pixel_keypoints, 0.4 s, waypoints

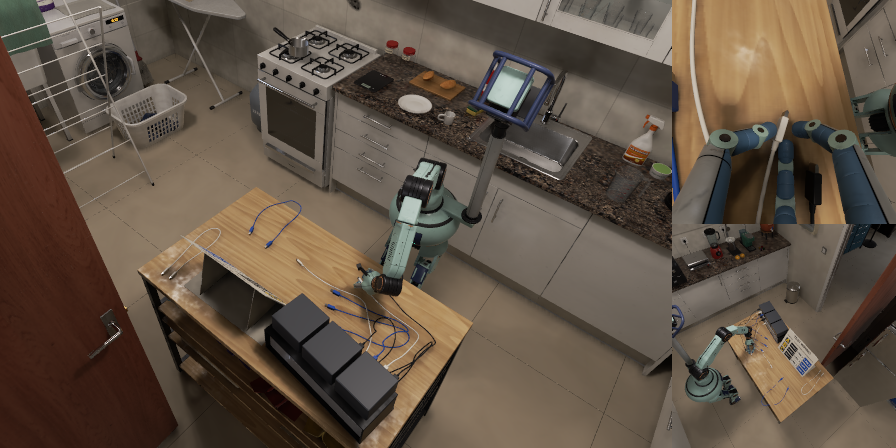R 112 236 1942, -31 7 95, 92 -22 32, 16, tips 0 -18 147, 17 9 147, -8 7 144. Base. Camera 1574, 6 -69 -72

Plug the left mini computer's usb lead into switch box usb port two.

R537589504523587505528585503t500502500i492495500m496500503 B500500500
